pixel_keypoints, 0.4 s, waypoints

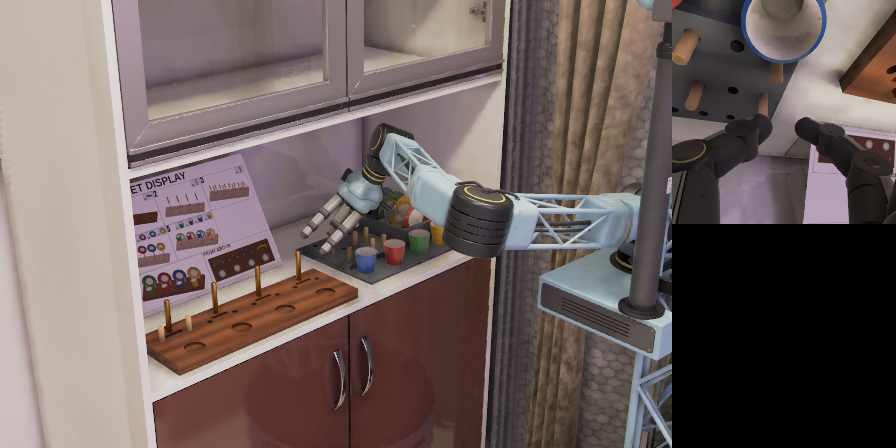R 10 17 2279, -43 73 53, -53 27 -80, 21, tips 0 -23 176, 30 122 159, 0 21 178, -30 125 157. Camera 970, -1 -93 -37

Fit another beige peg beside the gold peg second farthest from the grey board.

R524458515508507516498514514t500499500i500503497m500501500r500499501
